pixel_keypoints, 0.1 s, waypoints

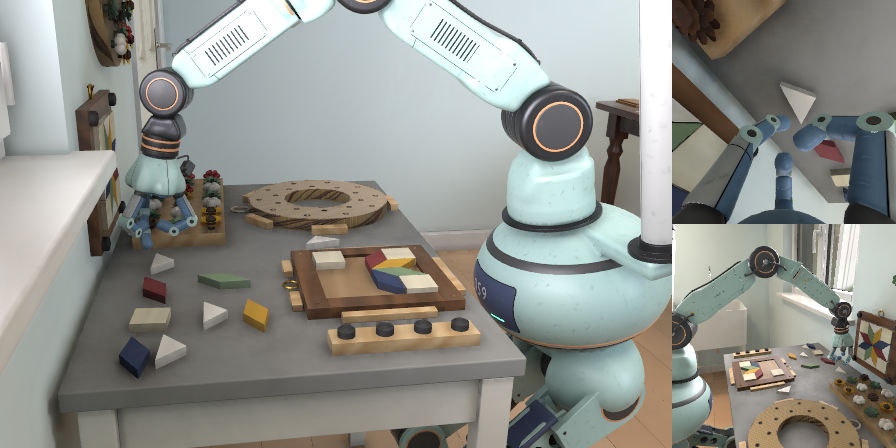R -314 29 1145, -20 94 28, 61 34 -71, 10, tips 0 0 147, 17 10 108, -16 9 108. Base. Camera 443, 1 -95 -32

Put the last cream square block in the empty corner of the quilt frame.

R310403492308504497316514493t500500501i500500500m500500501 B500500500
